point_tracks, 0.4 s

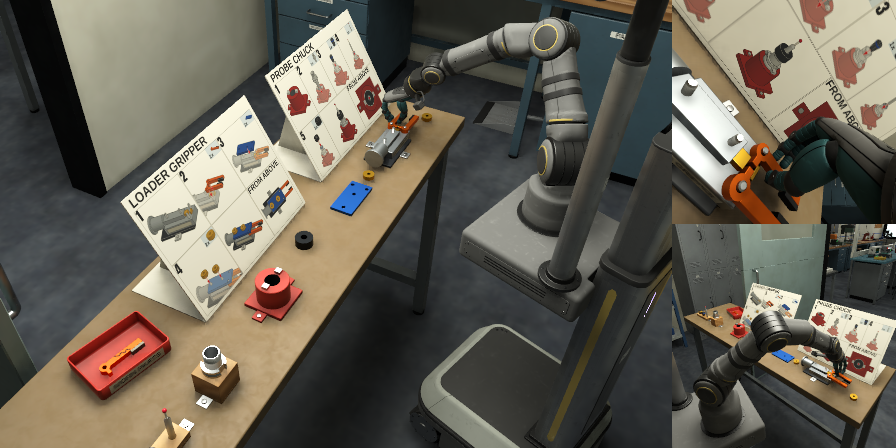R 161 -291 1818, 6 65 75, -88 -32 35, 13, tips 13 25 104, 18 50 105, 4 50 105. Base. Camera 1048, 1 -74 -67
0: (393.6, 82.4, 1.727)
1: (398.8, 119.4, 1.812)
2: (388.0, 116.2, 1.823)
3: (0.013, 0.025, 0.104)
4: (0.018, 0.050, 0.105)
5: (0.004, 0.050, 0.105)
base: (0.000, 0.000, 0.000)

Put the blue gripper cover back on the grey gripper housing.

0: (392.8, 68.9, 1.676)
1: (400.8, 112.2, 1.746)
2: (379.1, 105.9, 1.768)
3: (0.013, 0.008, 0.104)
4: (0.018, 0.069, 0.105)
5: (0.004, 0.068, 0.105)
